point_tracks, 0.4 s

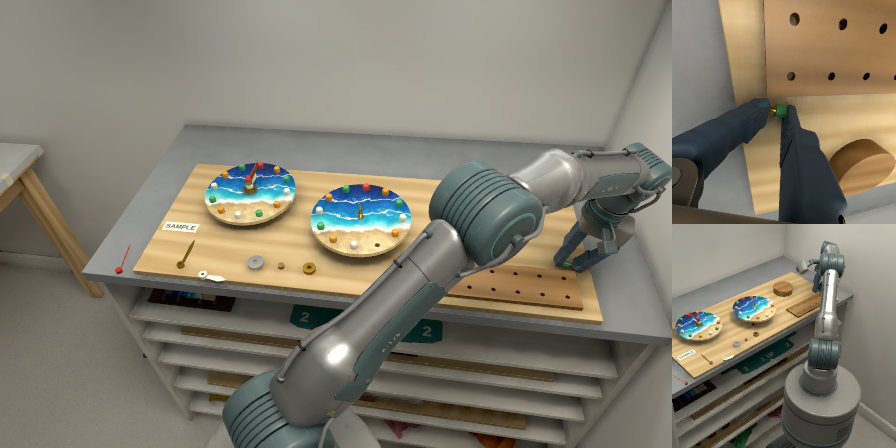R 469 73 973, -14 64 75, -90 -41 18, 19. Base. Camera 789, -5 -71 -71
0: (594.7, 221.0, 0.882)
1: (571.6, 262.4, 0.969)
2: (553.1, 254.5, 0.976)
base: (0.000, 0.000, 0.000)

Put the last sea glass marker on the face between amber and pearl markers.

0: (593.5, 213.5, 0.884)
1: (568.7, 254.9, 0.971)
2: (553.9, 248.7, 0.977)
